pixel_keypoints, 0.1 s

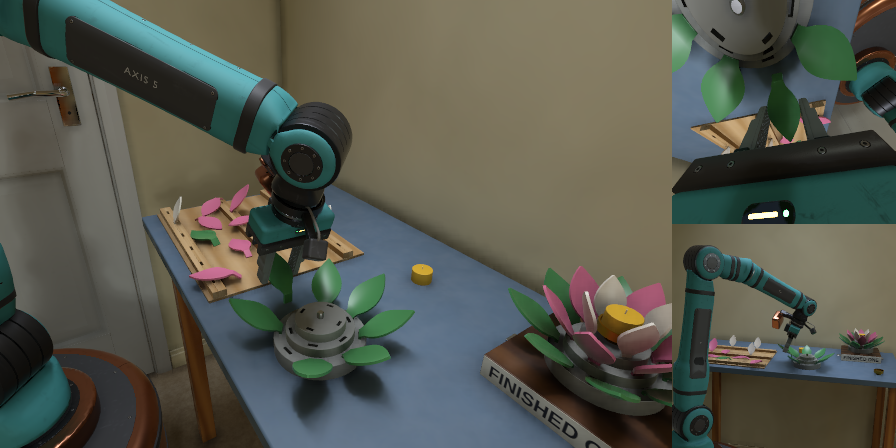R -88 70 615, -27 73 63, -81 19 -56, 41. Camera 406, 2 -91 -42

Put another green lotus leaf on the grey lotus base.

R463485482462563485431581485
